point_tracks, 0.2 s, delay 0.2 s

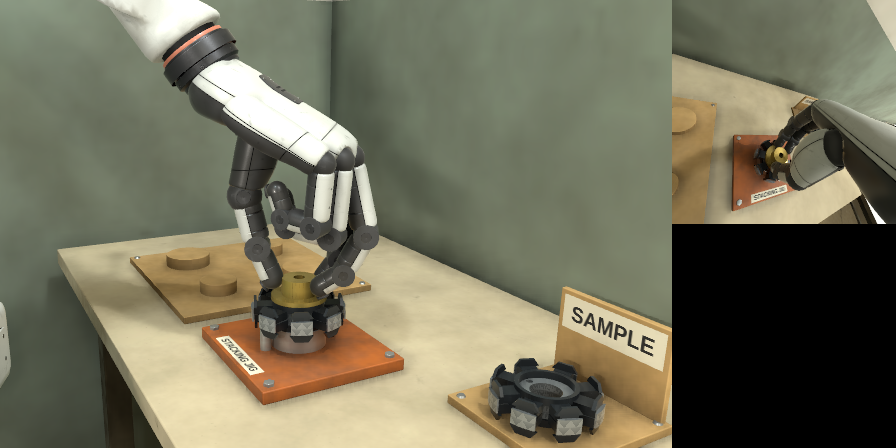R -35 43 643, -3 97 25, 100 5 -7, 26, tips 21 43 176, 34 90 178, 9 90 178, -14 57 93, -30 55 84. Camera 290, 2 -97 -26
0: (299.0, 139.7, 0.613)
1: (272.4, 268.2, 0.644)
2: (321.7, 270.8, 0.641)
3: (0.021, 0.043, 0.176)
4: (0.034, 0.090, 0.178)
5: (0.009, 0.090, 0.178)
6: (-0.014, 0.057, 0.093)
7: (-0.030, 0.055, 0.084)

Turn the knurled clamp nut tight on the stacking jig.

0: (299.6, 139.2, 0.614)
1: (288.8, 265.1, 0.654)
2: (308.5, 272.4, 0.634)
3: (0.023, 0.067, 0.168)
4: (0.031, 0.077, 0.174)
5: (0.009, 0.078, 0.173)
6: (-0.015, 0.057, 0.086)
7: (-0.029, 0.056, 0.077)
